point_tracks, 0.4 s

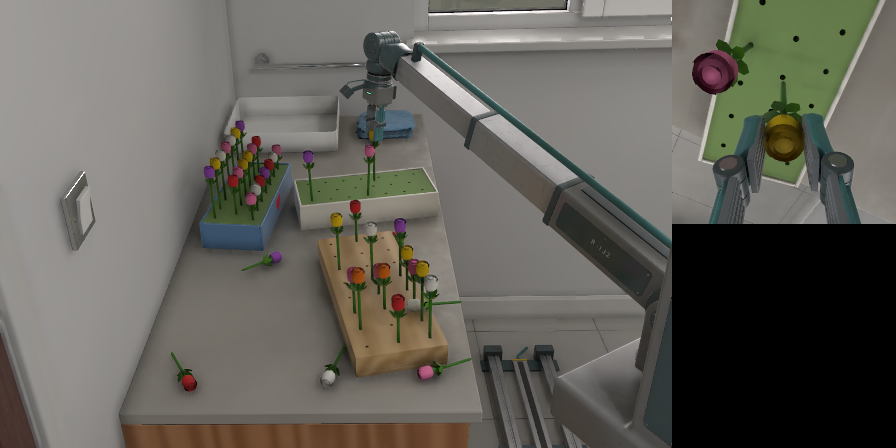R 99 -237 1954, -6 89 45, -50 -42 76, 25. Base. Camera 983, -3 -87 -49
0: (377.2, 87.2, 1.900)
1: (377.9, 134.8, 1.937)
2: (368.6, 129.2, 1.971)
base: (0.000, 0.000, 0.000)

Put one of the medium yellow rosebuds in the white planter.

0: (376.2, 93.8, 1.905)
1: (376.5, 141.0, 1.945)
2: (367.7, 135.5, 1.976)
